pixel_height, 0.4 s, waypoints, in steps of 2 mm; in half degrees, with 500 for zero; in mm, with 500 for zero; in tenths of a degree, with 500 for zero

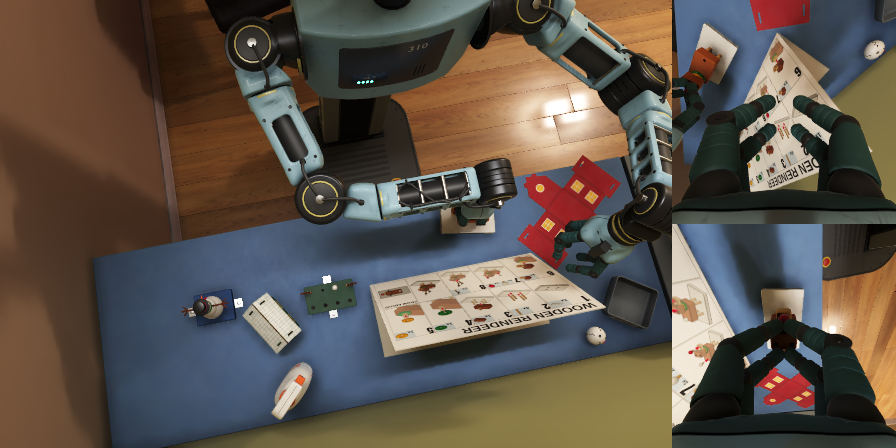R 296 1012 222, 6 100 0, -2 0 100, 0, tips 19 -8 130, 19 7 130, -19 7 130, -19 -7 130. L 460 899 104, -19 96 -20, 67 -3 -74, 17, tips 18 17 131, 19 -16 131, -19 -17 131, -19 16 131. Base. Camera 1869, 0 98 18, 100 0 0

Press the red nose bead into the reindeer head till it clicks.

R467207433500500500520t500490501i500510501m500513501r500485501 L570254485499499500499i500500500m500500500r500501500 B500500500
